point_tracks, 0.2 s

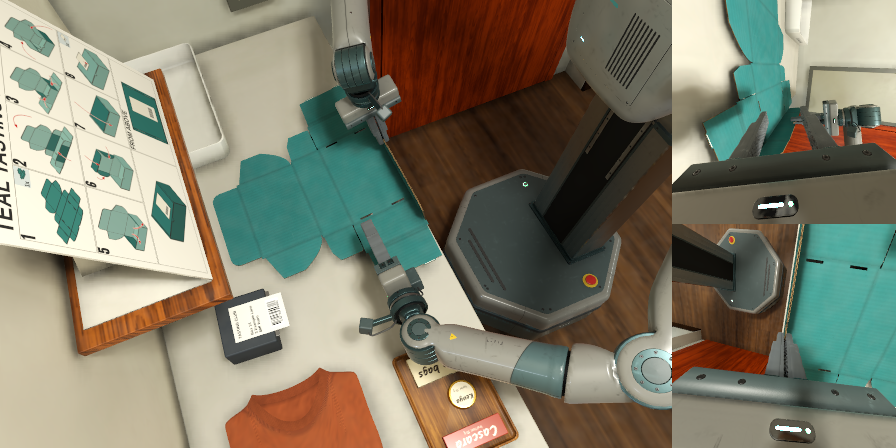R 108 -206 1200, 29 37 88, -88 46 10, 2. L 77 26 1056, -29 -67 68, -33 -60 -73, 60. Base. Camera 1887, -7 -45 -89
0: (369.2, 106.9, 1.094)
1: (385.1, 133.5, 1.199)
2: (376.6, 138.0, 1.201)
10: (393.0, 278.8, 0.974)
11: (366.3, 224.2, 1.027)
12: (377.1, 246.7, 1.085)
base: (0.000, 0.000, 0.000)

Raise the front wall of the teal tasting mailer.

0: (400.4, 77.0, 1.071)
1: (402.4, 116.5, 1.172)
2: (394.5, 119.2, 1.169)
10: (396.7, 282.3, 0.972)
11: (367.4, 227.7, 1.021)
12: (380.4, 247.6, 1.080)
